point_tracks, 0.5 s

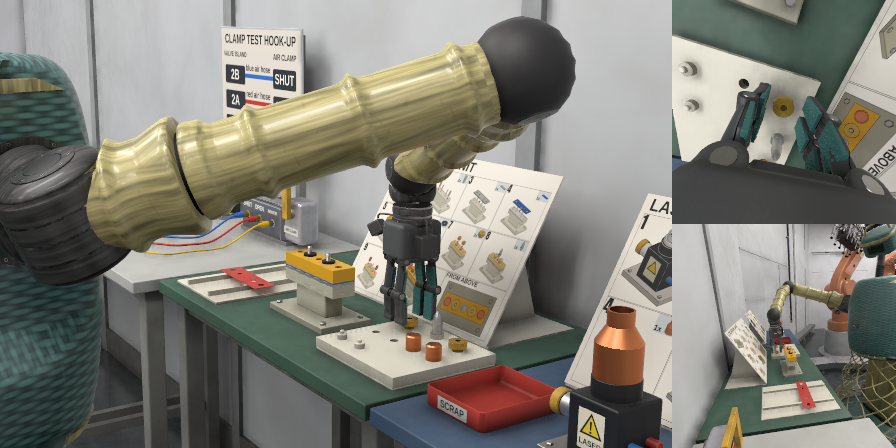R 120 137 1575, -1 98 21, 85 -11 52, 44. Camera 520, 0 -98 -21
0: (410.8, 235.6, 1.550)
1: (392.8, 310.8, 1.558)
2: (425.1, 304.8, 1.592)

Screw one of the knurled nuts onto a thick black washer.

0: (410.4, 240.9, 1.551)
1: (392.5, 316.0, 1.560)
2: (424.7, 309.9, 1.593)
